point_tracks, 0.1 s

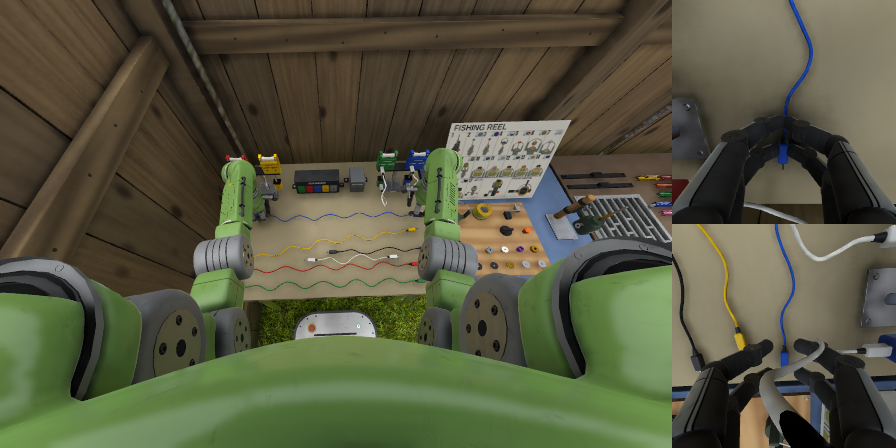R 303 -60 869, -1 44 90, 0 -90 44, 22, tips 19 -19 147, 18 19 147, -18 19 147, -18 -19 147. L -292 -38 909, 0 44 90, 1 90 -44, 0, tips 18 4 146, 18 -5 147, -18 -11 146, -18 10 145. Base. Camera 812, 0 -45 -90
0: (425.8, 189.4, 0.761)
1: (415.0, 212.2, 0.859)
2: (413.3, 202.7, 0.878)
3: (0.019, -0.019, 0.147)
4: (0.018, 0.019, 0.147)
5: (-0.018, 0.019, 0.147)
6: (-0.018, -0.019, 0.147)
10: (252.4, 197.3, 0.801)
11: (261.9, 215.7, 0.905)
12: (262.6, 211.3, 0.913)
13: (0.018, 0.004, 0.146)
14: (0.018, -0.005, 0.147)
15: (-0.018, -0.011, 0.146)
16: (-0.018, 0.010, 0.145)
base: (0.000, 0.000, 0.000)

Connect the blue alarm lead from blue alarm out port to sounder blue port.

0: (425.5, 190.3, 0.766)
1: (414.8, 212.9, 0.865)
2: (413.1, 203.5, 0.883)
6: (-0.018, -0.020, 0.146)
10: (252.4, 197.3, 0.802)
11: (261.9, 215.8, 0.905)
12: (262.6, 211.4, 0.914)
13: (0.018, -0.034, 0.114)
14: (0.018, 0.047, 0.095)
15: (-0.018, 0.040, 0.100)
16: (-0.018, -0.039, 0.101)
